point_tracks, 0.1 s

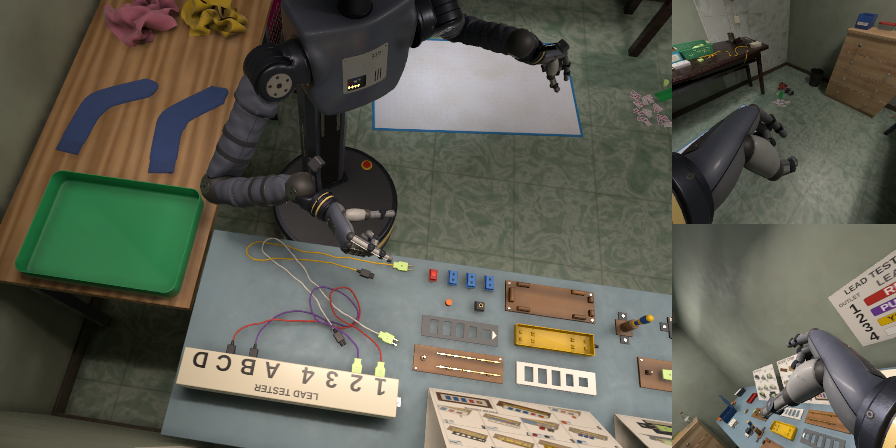R 107 23 1029, 99 16 2, -11 76 -64, 72, tips 15 -12 123, 15 105 124, 6 44 80, -10 40 71, -21 38 72. L 641 -404 1429, 46 68 57, -64 70 -32, 21, tips 15 -22 124, 16 -73 126, 7 -43 74, -10 -41 66, -22 -39 60. Base. Camera 1383, 2 -40 -92
0: (329.5, 224.9, 1.027)
1: (388.2, 217.3, 1.058)
2: (386.2, 252.1, 1.000)
3: (0.015, -0.012, 0.123)
4: (0.015, 0.105, 0.124)
5: (0.006, 0.044, 0.080)
6: (-0.010, 0.040, 0.071)
7: (-0.021, 0.038, 0.072)
10: (551.1, 44.1, 1.360)
11: (556.5, 85.7, 1.422)
12: (563.7, 76.9, 1.435)
13: (0.015, -0.022, 0.124)
14: (0.016, -0.073, 0.126)
15: (0.007, -0.043, 0.074)
16: (-0.010, -0.041, 0.066)
17: (-0.022, -0.039, 0.060)
base: (0.000, 0.000, 0.000)

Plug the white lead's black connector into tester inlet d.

0: (329.5, 225.0, 1.027)
1: (388.2, 217.4, 1.058)
2: (386.2, 252.1, 1.000)
4: (0.015, 0.106, 0.124)
5: (0.006, 0.044, 0.074)
6: (-0.010, 0.040, 0.069)
7: (-0.021, 0.038, 0.063)
10: (551.1, 44.1, 1.360)
11: (556.4, 85.7, 1.422)
12: (563.7, 76.8, 1.435)
13: (0.016, -0.022, 0.125)
14: (0.016, -0.072, 0.126)
15: (0.006, -0.043, 0.074)
17: (-0.021, -0.039, 0.060)
